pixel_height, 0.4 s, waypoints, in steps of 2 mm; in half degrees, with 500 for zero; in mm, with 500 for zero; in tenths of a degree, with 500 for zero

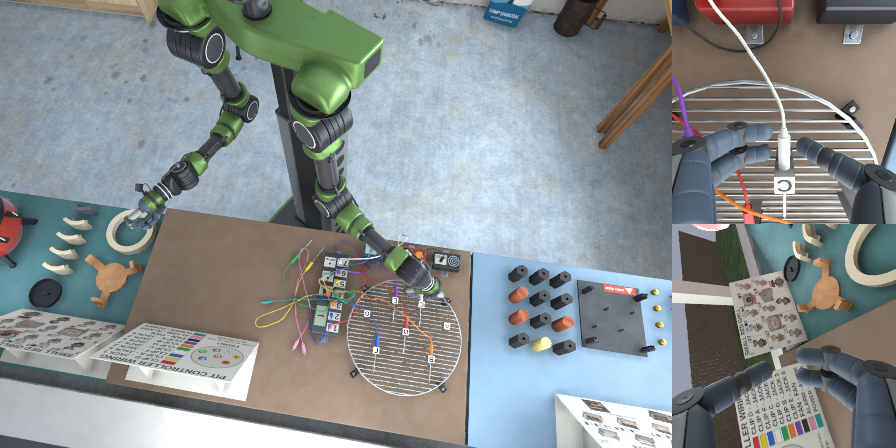R -659 1277 559, -62 57 -54, 30 81 51, 22, tips 0 -20 129, 12 20 131, -12 19 131. L 292 1467 386, 0 100 2, 97 0 -25, 23, tips 0 21 130, 12 -19 130, -12 -19 131. Base. Camera 2389, 0 91 41, 100 0 0

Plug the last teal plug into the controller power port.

R135227556500500500501t500500500i500501500m500500500 L421297486497506497499t500500500i500500500m500500500 B500500500
